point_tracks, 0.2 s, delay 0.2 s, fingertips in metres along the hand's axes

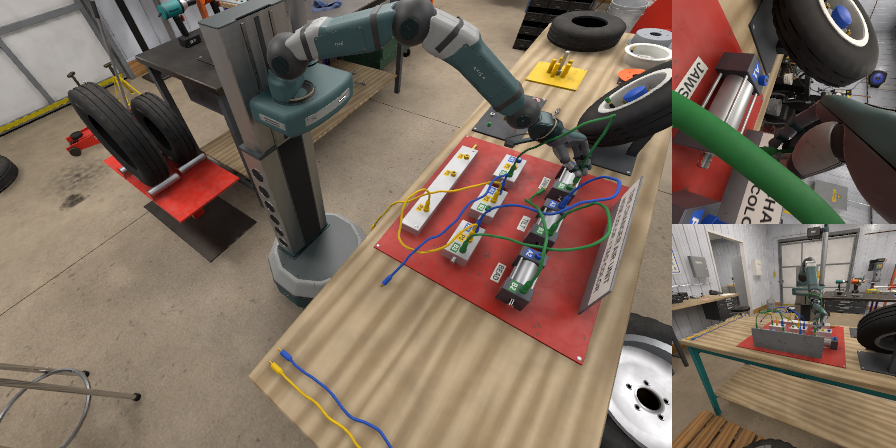R 655 -140 810, 42 90 8, 89 -43 16, 0, tips 14 41 124, 26 60 127, 7 49 124. Base. Camera 1570, -8 -62 -78
0: (563.1, 129.3, 0.800)
1: (576.1, 172.4, 0.808)
2: (581.8, 169.4, 0.811)
3 thumb: (0.014, 0.041, 0.124)
4 index: (0.026, 0.060, 0.127)
5 middle: (0.007, 0.049, 0.124)
base: (0.000, 0.000, 0.000)

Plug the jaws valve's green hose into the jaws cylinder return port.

0: (564.3, 127.2, 0.794)
1: (577.5, 170.5, 0.803)
2: (583.2, 167.5, 0.806)
3 thumb: (0.016, 0.050, 0.121)
4 index: (0.023, 0.051, 0.124)
5 middle: (0.006, 0.046, 0.122)
base: (0.000, 0.000, -0.001)
